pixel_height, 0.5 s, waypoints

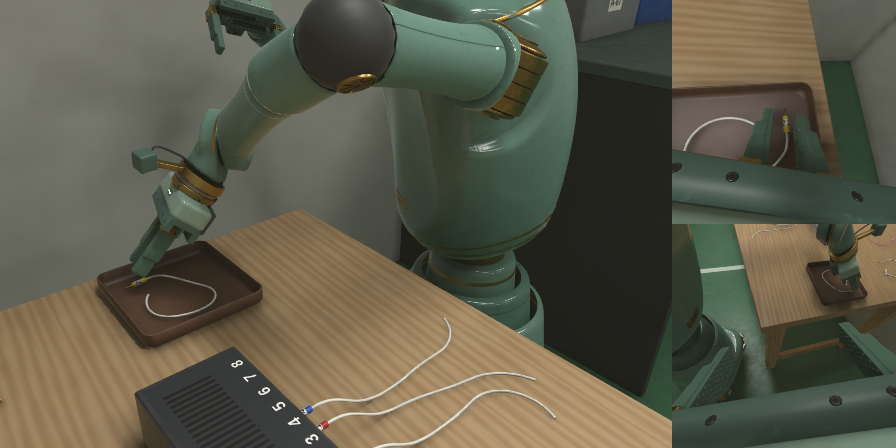R -154 212 1082, 23 63 -74, -82 -29 -50, 110. L -269 419 695, -60 76 -25, -38 0 92, 22. Camera 464, 0 46 89, 100 0 0

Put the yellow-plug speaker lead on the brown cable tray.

R250052252 L175197132500500500500
